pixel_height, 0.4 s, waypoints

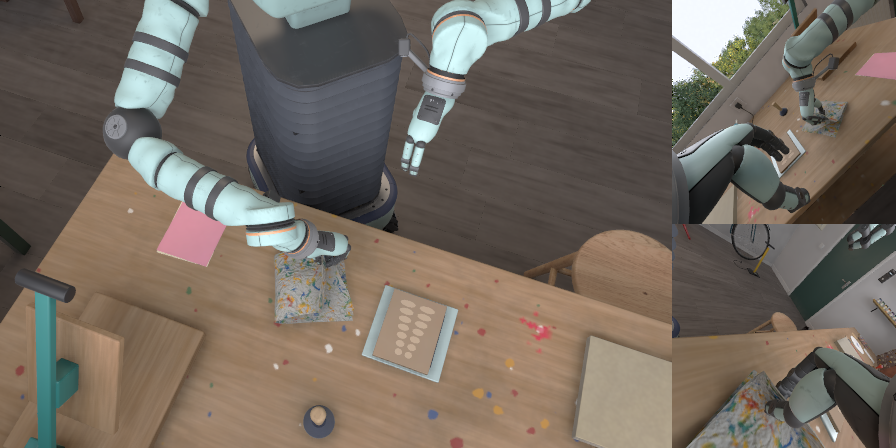R -2 922 404, -3 100 -1, 100 3 9, 0, tips 13 23 104, 17 34 102, 5 35 104. L 138 756 525, 0 100 0, 34 0 94, 48, tips 12 -9 104, 18 -69 105, 3 -70 105. Camera 968, 1 89 46, 100 -1 0

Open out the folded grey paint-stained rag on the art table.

R331264020t501508498i501503501m498505501 L414152212t500500501i500499501m500500500
